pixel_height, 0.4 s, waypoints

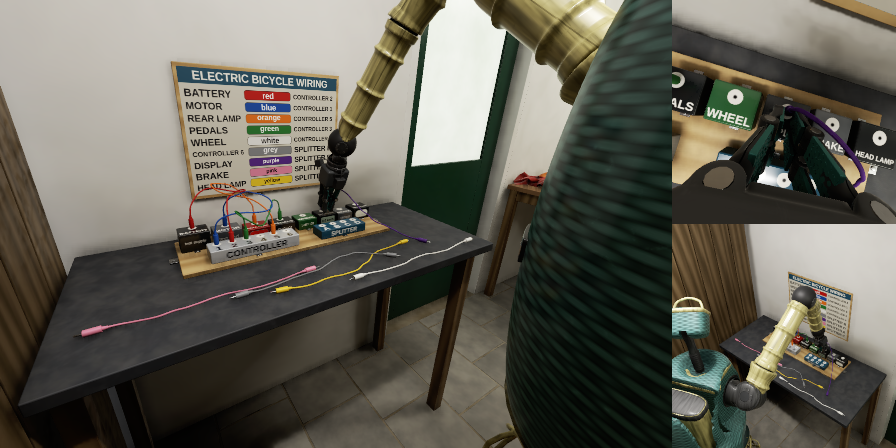R -25 322 990, -20 94 29, 85 2 53, 12. Base. Camera 408, 1 37 93, 100 -3 0

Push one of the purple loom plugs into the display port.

R325207072499500500488 B500500500
